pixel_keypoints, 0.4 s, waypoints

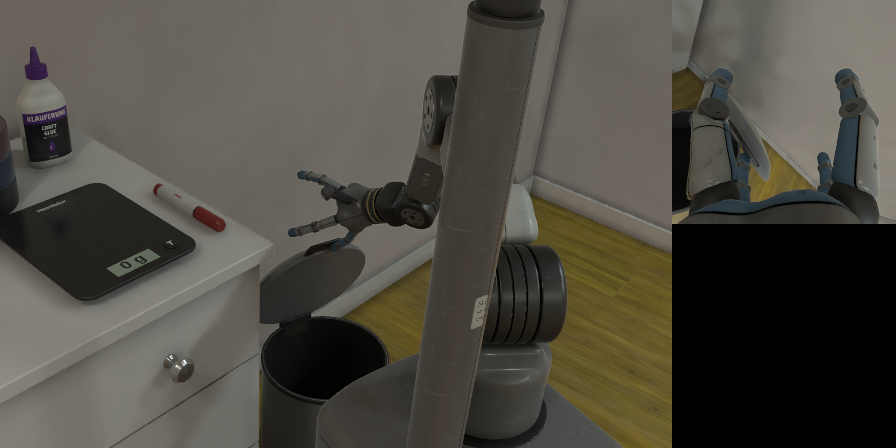R -28 -22 1455, -71 6 71, 59 -50 63, 126, tips 0 -73 123, 72 0 123, 0 72 123, -73 0 123. Camera 1408, 5 -85 -53

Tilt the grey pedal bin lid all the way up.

R511433527438466529490412525t500500500m500500500r503500502
